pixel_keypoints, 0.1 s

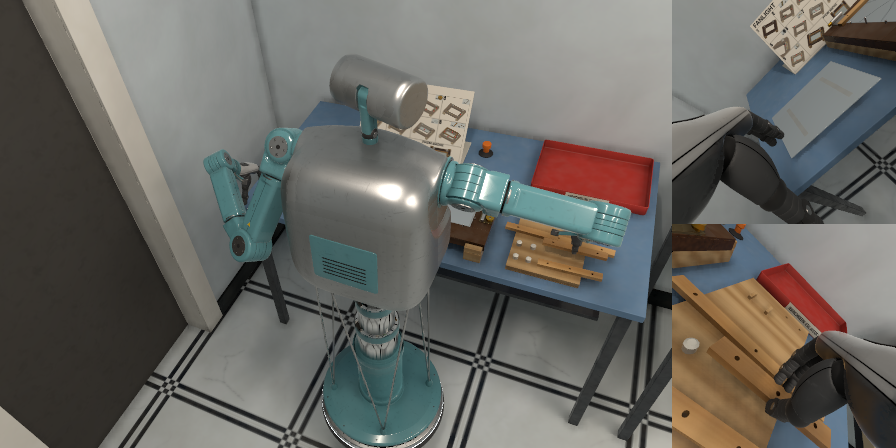R 736 69 1688, 9 69 72, 42 -68 60, 18, tips 14 31 124, 21 64 125, 4 64 125. L -273 -113 1826, 9 69 72, -42 68 -60, 96, tips 15 12 123, 21 -106 124, 4 -106 125. Base. Camera 1401, -9 -69 -72

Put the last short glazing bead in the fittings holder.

R743502513733546515735538510t501520493i500488496m500491496 L410407500
